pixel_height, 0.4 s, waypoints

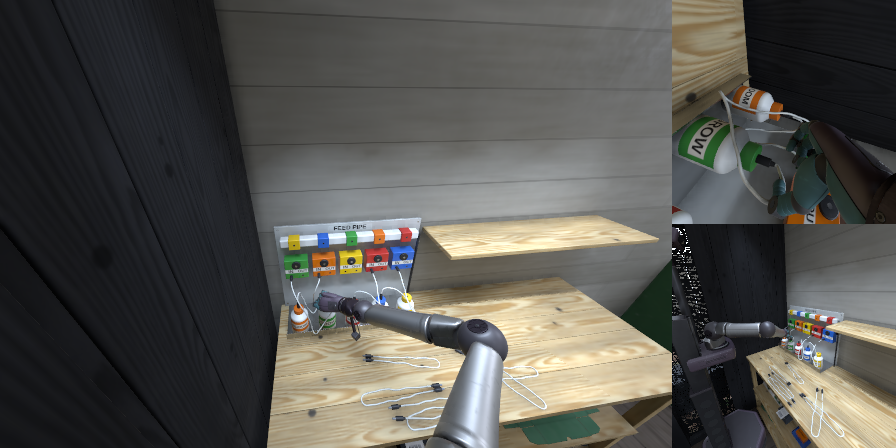R -40 742 698, -13 47 88, -99 0 -14, 28, tips 16 15 107, 16 74 108, 7 43 74, -10 41 66, -22 39 59. Base. Camera 930, 0 47 88, 100 0 0

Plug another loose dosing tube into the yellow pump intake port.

R327299218500500500496t501504500i500500500m500500500r500500500l500500500 B500500500
